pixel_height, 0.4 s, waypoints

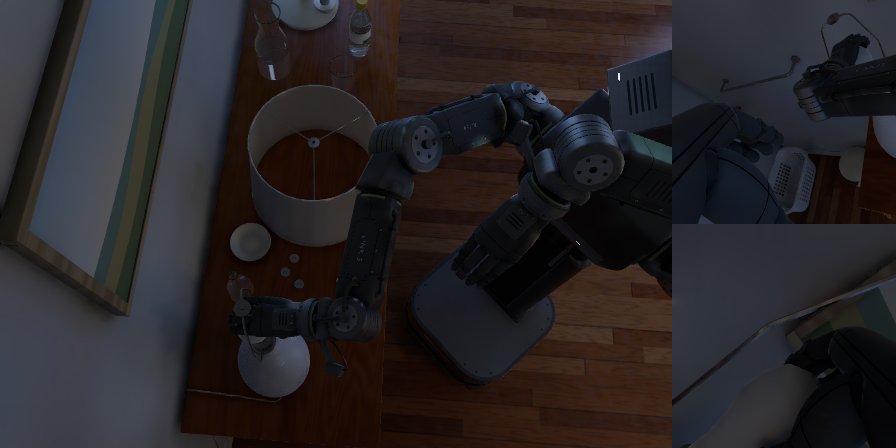R -133 1027 204, -45 88 17, -89 -45 -5, 56, tips 12 6 104, 18 75 105, 3 75 105, -11 70 102, -23 70 91. L 209 793 269, 0 100 0, 76 0 65, 81, tips 13 10 103, 18 -89 104, 3 -89 105, -11 -90 102, -24 -88 86. Camera 1554, 1 93 36, 100 -1 0

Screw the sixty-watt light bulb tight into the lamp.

R254327527499520500502t500498500i500502500m500502500r500501500l500501500 L483246761500500500500
